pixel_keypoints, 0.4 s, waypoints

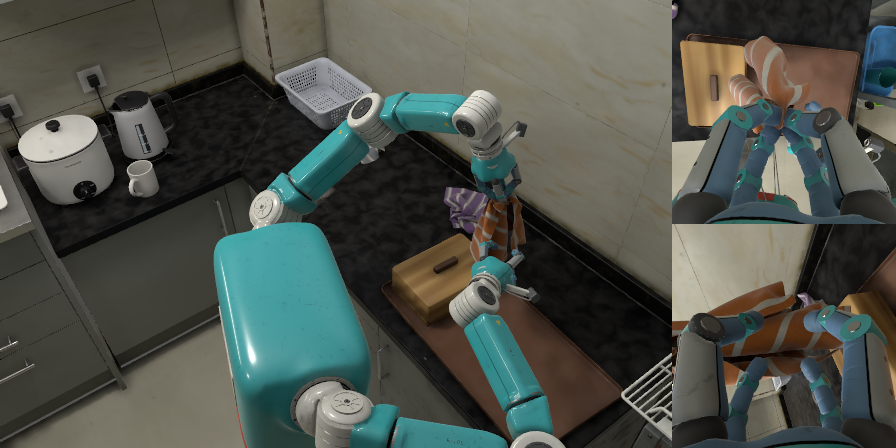R 352 76 1293, 46 -35 81, -69 43 58, 48, tips 0 -30 123, 30 0 123, 0 31 123, -31 0 123. L 342 -62 1248, 40 63 66, 91 -17 -39, 3, tips 0 5 122, 9 0 121, 0 -11 124, -6 0 122. Base. Camera 1259, -7 -72 -69

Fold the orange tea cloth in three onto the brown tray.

R658581508684533508655555509t500500500i500500500m500500500r500500500 L651392500668452501660455499t500470471i461500458m500545449r539500454 B500500500
